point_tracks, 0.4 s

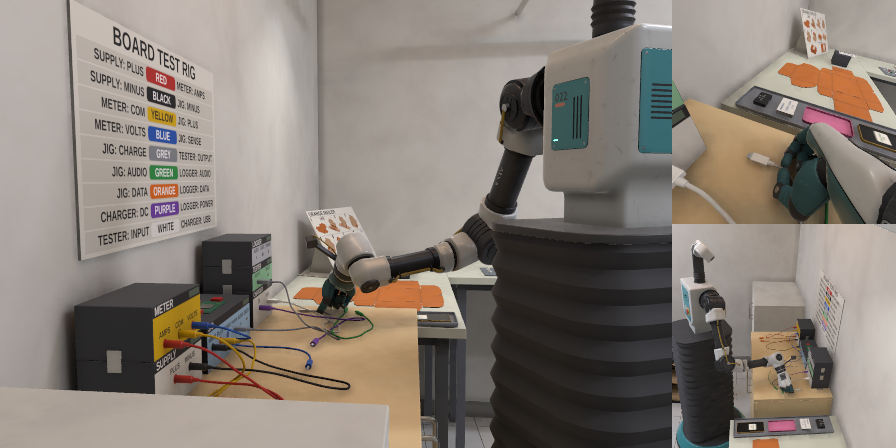R -40 221 1388, -43 89 13, 13 -8 99, 0, tips 18 36 106, 19 53 107, 6 44 67, -10 42 58, -21 40 53. Base. Camera 1198, -1 -100 -8
0: (339.5, 269.9, 1.372)
1: (317.9, 313.9, 1.378)
2: (319.2, 312.0, 1.398)
3: (0.018, 0.036, 0.106)
4: (0.019, 0.053, 0.107)
5: (0.006, 0.044, 0.067)
6: (-0.010, 0.042, 0.058)
7: (-0.021, 0.040, 0.053)
base: (0.000, 0.000, 0.000)

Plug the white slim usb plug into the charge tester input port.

0: (339.7, 270.2, 1.372)
1: (317.5, 314.8, 1.372)
2: (319.7, 311.7, 1.404)
3: (0.018, 0.027, 0.107)
4: (0.017, 0.065, 0.107)
5: (0.006, 0.044, 0.072)
6: (-0.010, 0.041, 0.064)
7: (-0.021, 0.039, 0.060)
